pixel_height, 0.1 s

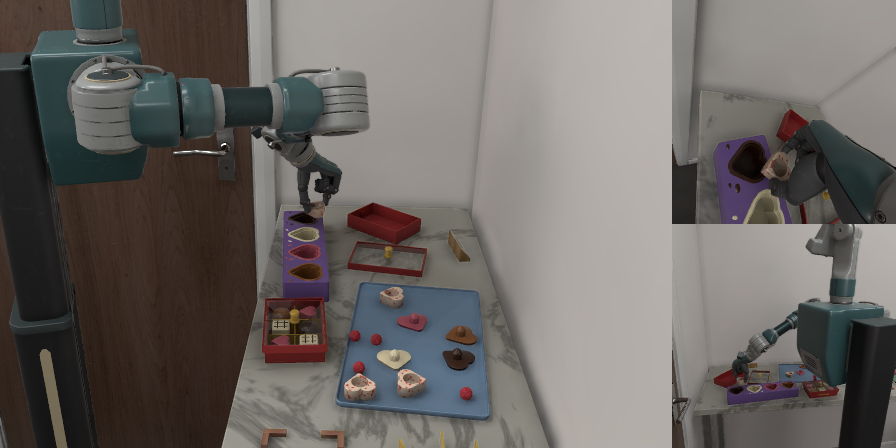R -34 627 1468, 1 100 -1, 68 0 73, 24, tips 15 20 124, 15 73 125, 6 45 64, -10 41 58, -22 41 52. Base. Camera 716, 1 42 91, 100 -1 0

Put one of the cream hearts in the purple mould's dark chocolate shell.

R308201085500485500485t500507499i501493499m500500500r500500500l500500501 B500500500
